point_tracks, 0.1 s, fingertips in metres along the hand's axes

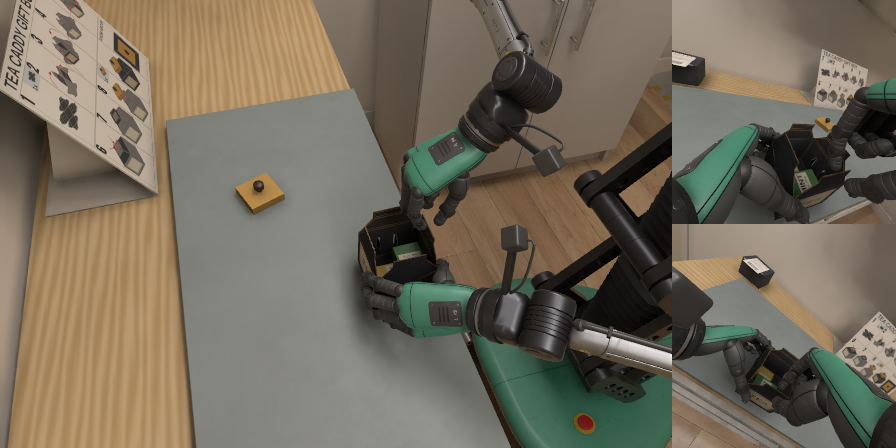R 130 -5 783, 3 63 77, -96 23 -15, 3, tips 15 33 124, 16 59 125, 6 44 74, -10 40 66, -21 39 60. L 97 70 805, -19 -26 95, 97 -20 14, 93, tips 15 9 124, 21 -99 125, 4 -98 125, -12 -98 122, -28 -93 108. Base. Camera 742, -2 -63 -77
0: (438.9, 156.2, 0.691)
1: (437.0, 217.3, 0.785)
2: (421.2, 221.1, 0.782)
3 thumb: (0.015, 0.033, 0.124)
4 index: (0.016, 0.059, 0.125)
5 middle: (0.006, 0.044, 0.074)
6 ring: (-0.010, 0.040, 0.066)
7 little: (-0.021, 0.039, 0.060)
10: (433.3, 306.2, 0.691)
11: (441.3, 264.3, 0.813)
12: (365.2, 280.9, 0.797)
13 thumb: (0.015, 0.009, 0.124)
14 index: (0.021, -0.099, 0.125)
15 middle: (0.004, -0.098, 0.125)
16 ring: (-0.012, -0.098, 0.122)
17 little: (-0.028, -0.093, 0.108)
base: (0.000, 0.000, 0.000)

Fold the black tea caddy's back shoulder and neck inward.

0: (438.1, 159.3, 0.693)
1: (435.7, 220.0, 0.788)
2: (421.2, 223.5, 0.785)
3 thumb: (0.015, 0.034, 0.124)
4 index: (0.015, 0.059, 0.126)
5 middle: (0.006, 0.043, 0.074)
6 ring: (-0.010, 0.040, 0.067)
7 little: (-0.021, 0.038, 0.060)
10: (433.1, 307.8, 0.694)
11: (436.7, 266.9, 0.815)
12: (371.0, 281.6, 0.802)
13 thumb: (0.013, -0.007, 0.127)
14 index: (0.020, -0.090, 0.127)
15 middle: (0.004, -0.089, 0.125)
16 ring: (-0.012, -0.096, 0.122)
